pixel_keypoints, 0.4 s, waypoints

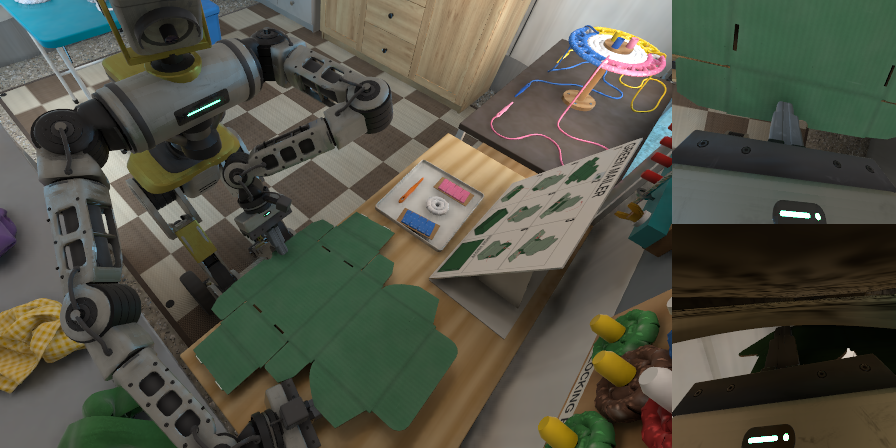R 10 298 583, 86 -20 48, -48 -63 60, 0. L -128 57 780, 31 79 53, -69 57 -44, 0. Base. Camera 687, 6 -57 -82

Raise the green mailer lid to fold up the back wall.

R442800506510759504504743504 L426470464448541454455533454 B500500500
